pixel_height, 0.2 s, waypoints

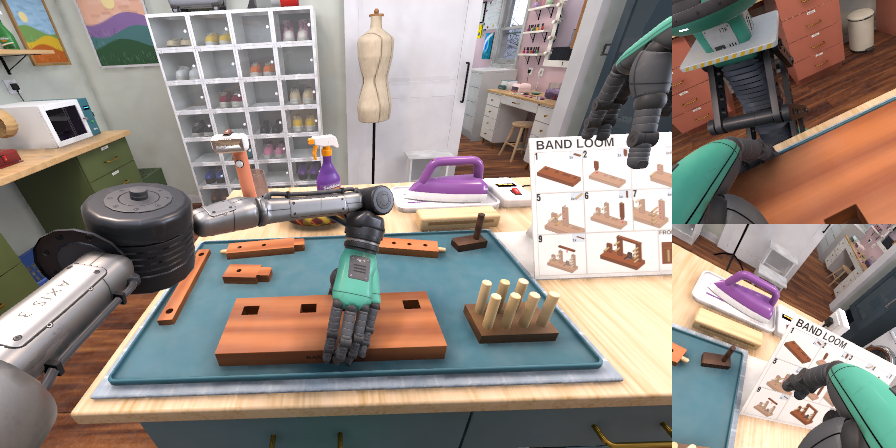R 323 104 347, 0 100 0, 35 0 94, 96, tips 15 -12 123, 24 105 124, 6 106 125, -10 40 66, -22 39 60. L -25 404 353, -31 95 0, 0 0 100, 96, tips 16 24 118, 21 -112 121, 5 -110 124, -12 -112 120, -28 -111 97. Base. Head 20 23. Camera 432, -2 50 86, 100 4 0

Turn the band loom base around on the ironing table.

R614141328t500500500i500500500m499500500r500500500l500500500 L330324026500500501500t500499499i500500499m500499499r500499498l499499499 B500500500
